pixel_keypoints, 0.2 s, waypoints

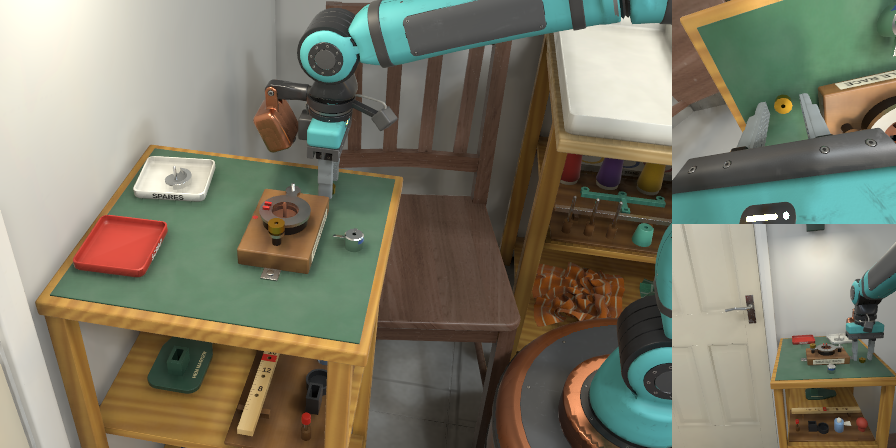R -11 -66 1167, -3 79 61, -19 59 -78, 40. Camera 1523, 3 -79 -61

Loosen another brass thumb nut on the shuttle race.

R490304468495397470481427470
